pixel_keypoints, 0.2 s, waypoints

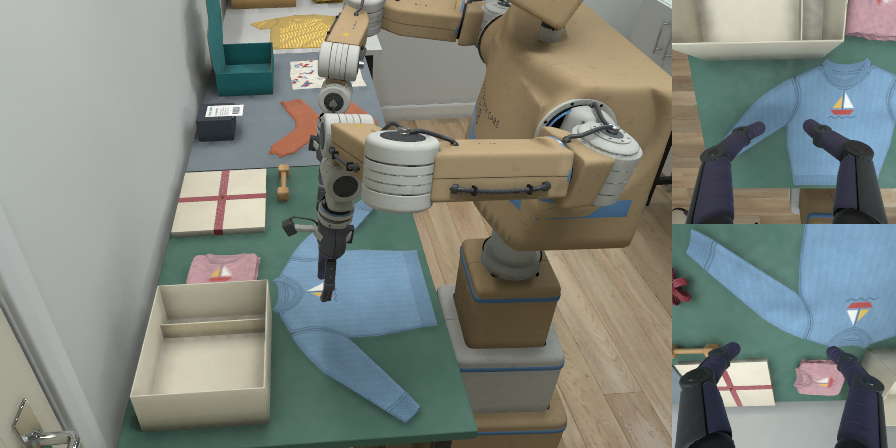R -34 -77 1324, -14 79 60, -2 61 -80, 102, tips 0 -60 146, 0 59 147. L -23 110 1075, -14 80 58, -10 -59 80, 44, tips 0 31 146, 0 -30 146. Base. Camera 1694, -1 -80 -60

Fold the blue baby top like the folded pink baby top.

R482405496478453492474493501t500505500i500489500 L485522527475578526480615524t500500500i500500500 B500500500
